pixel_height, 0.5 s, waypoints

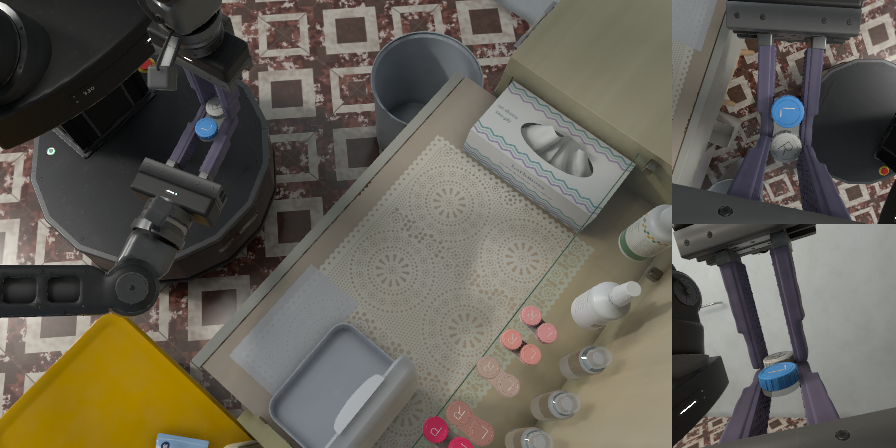R -166 765 424, 36 0 93, 93 0 -36, 28. L -160 739 436, 0 100 0, -86 0 52, 29. Camera 961, 0 94 33, 100 0 0

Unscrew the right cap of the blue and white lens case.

R217118196500501500472 L213100222500387500515
